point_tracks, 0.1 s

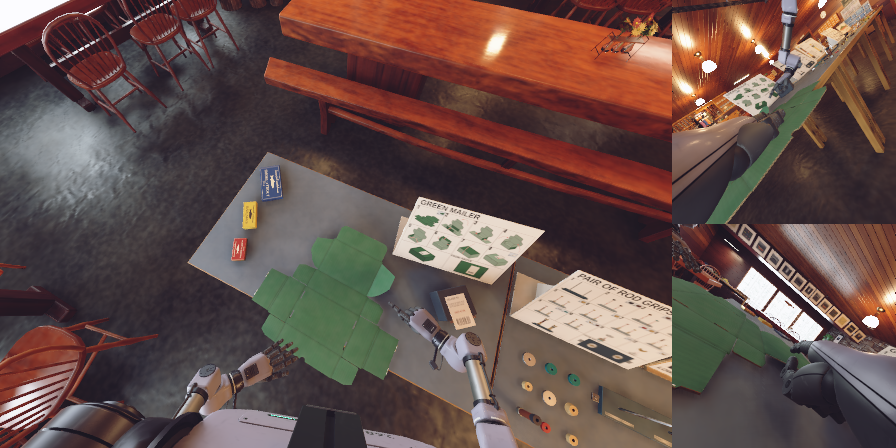R 264 358 882, -34 0 94, -61 -76 -22, 0, tips 31 83 88, 29 133 107, 5 40 64, -11 38 59, -27 36 54. L -222 516 834, 31 20 93, -84 51 17, 29, tips 55 -104 74, 30 -143 97, 5 -153 101, -20 -144 97, -45 -123 84. Base. Head 8 68. Camera 1766, 0 -37 -93
0: (423.6, 327.3, 0.769)
1: (403.4, 315.7, 0.884)
2: (400.7, 312.3, 0.880)
3: (0.031, 0.083, 0.088)
4: (0.029, 0.133, 0.107)
5: (0.005, 0.040, 0.064)
6: (-0.011, 0.038, 0.059)
7: (-0.027, 0.036, 0.054)
10: (254.8, 375.3, 0.723)
11: (270.1, 364.2, 0.838)
12: (280.7, 358.7, 0.830)
13: (0.055, -0.104, 0.074)
14: (0.030, -0.143, 0.097)
15: (0.005, -0.153, 0.101)
16: (-0.020, -0.144, 0.097)
17: (-0.045, -0.123, 0.084)
base: (0.000, 0.000, 0.000)
head: (0.140, 1.194)

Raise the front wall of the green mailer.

0: (423.3, 324.4, 0.788)
1: (403.5, 313.4, 0.903)
2: (400.8, 310.1, 0.899)
4: (0.030, 0.144, 0.097)
10: (259.5, 372.2, 0.743)
11: (273.8, 361.8, 0.859)
12: (284.2, 356.4, 0.851)
14: (0.031, -0.143, 0.097)
15: (0.005, -0.154, 0.101)
17: (-0.044, -0.124, 0.083)
head: (0.137, 1.194)
